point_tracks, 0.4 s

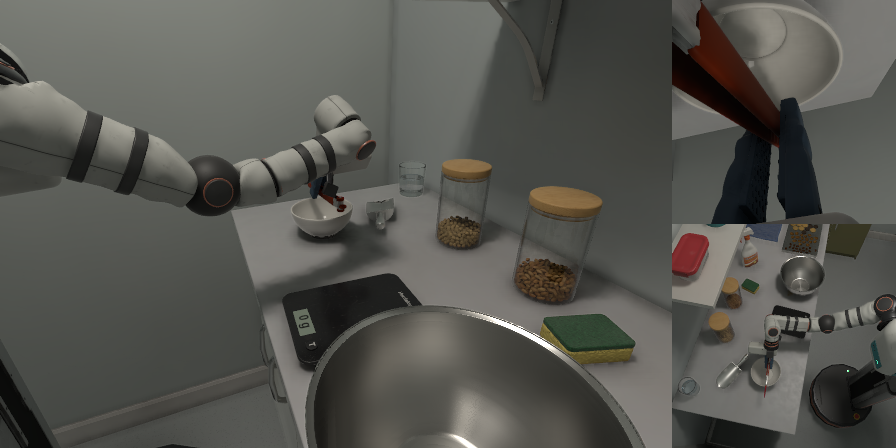R -45 -74 812, -22 56 80, -89 21 -39, 11. Camera 390, -3 -91 -42
0: (325.8, 152.9, 0.717)
1: (321.6, 189.5, 0.819)
2: (309.1, 191.9, 0.806)

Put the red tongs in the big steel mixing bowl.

0: (337.2, 148.9, 0.680)
1: (329.7, 188.4, 0.780)
2: (321.7, 190.8, 0.771)
